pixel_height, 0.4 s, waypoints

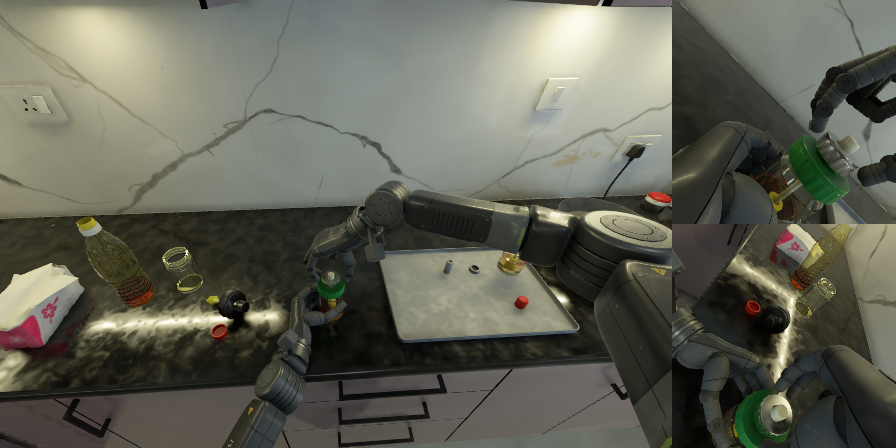R -11 485 402, 0 100 0, -99 0 14, 47, tips 15 16 125, 24 78 125, 6 78 125, -10 40 66, -21 39 59. L -11 562 402, 78 12 61, 62 0 -79, 51, tips 15 -12 124, 21 -78 125, 4 -79 125, -12 -80 121, -27 -88 110. Base. Head -3 40. Camera 624, 0 64 77, 100 0 0

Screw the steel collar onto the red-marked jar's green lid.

R330275137500407500500t500499500m500500500r500500500l500500500 L330295062500500500485t501472495i499515497m500508498r501504499l500499500 E501500
